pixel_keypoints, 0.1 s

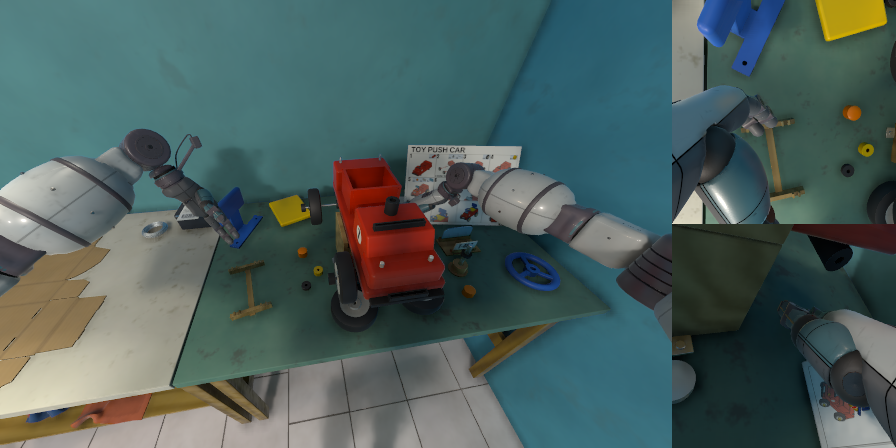R 326 12 870, 14 80 58, -80 -25 55, 35, tips 73 128 92, 38 177 120, 6 189 125. L -292 15 610, 70 71 -6, 24 -31 -92, 119, tips 21 28 143, 30 -144 144, 5 -144 145. Base. Head -9 41. Camera 1414, 0 -75 -66

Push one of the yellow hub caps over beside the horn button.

R585466505t499501500i500500500 L364461500t500500499i500499500m500499500 B500500500 E499500
